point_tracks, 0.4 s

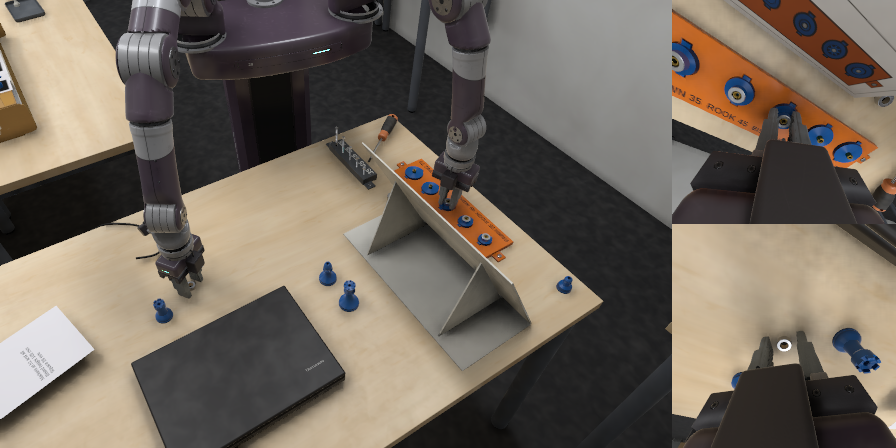R -319 131 1127, -1 66 75, -37 69 -62, 36. L 280 -59 1278, -1 66 75, -82 -44 37, 19. Base. Camera 942, 0 -67 -75
0: (176.9, 248.7, 1.037)
1: (196.1, 273.4, 1.144)
2: (182.1, 292.9, 1.110)
10: (456.6, 163.1, 1.188)
11: (440.6, 196.0, 1.286)
12: (454.7, 202.5, 1.271)
base: (0.000, 0.000, 0.000)

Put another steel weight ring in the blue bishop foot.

0: (176.9, 248.7, 1.037)
1: (191.7, 279.5, 1.133)
2: (186.7, 286.5, 1.121)
10: (456.7, 162.9, 1.188)
11: (438.0, 194.5, 1.288)
12: (457.5, 203.7, 1.268)
